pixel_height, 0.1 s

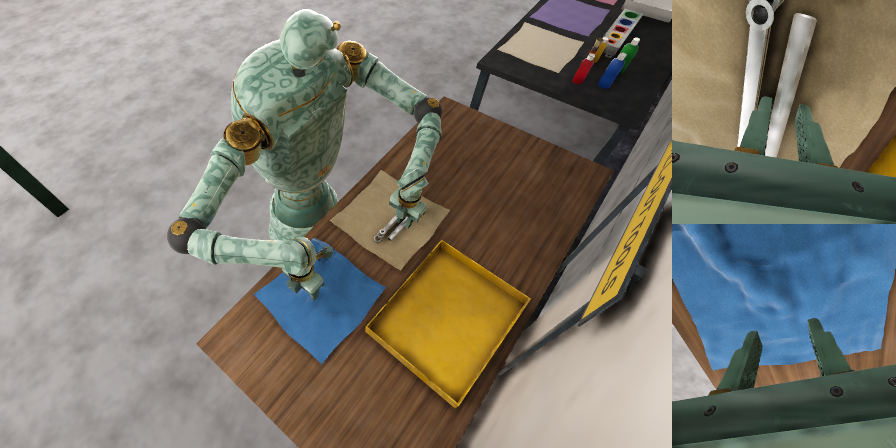R -130 1002 439, 1 100 0, 76 0 -65, 48. L 182 1081 717, -1 100 0, 75 1 -66, 25. Base. Camera 1106, -4 83 55, 100 5 0

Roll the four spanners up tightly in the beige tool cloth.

R306289105 L411215054 B500500500
